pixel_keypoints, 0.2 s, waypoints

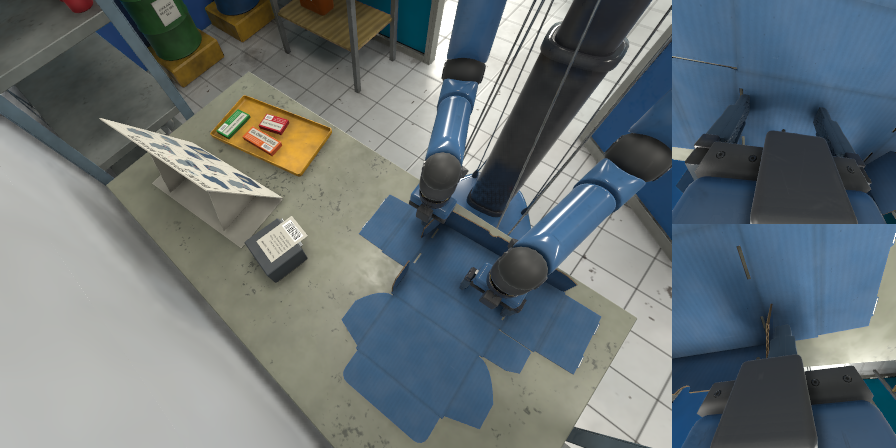R 239 -11 838, 13 42 90, -78 -52 35, 0. L 356 174 765, 12 43 90, -77 -53 36, 94. Base. Camera 820, -13 -42 -90

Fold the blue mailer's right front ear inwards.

R607476479602510482595505482 L662589519623586518669631516 B500500500
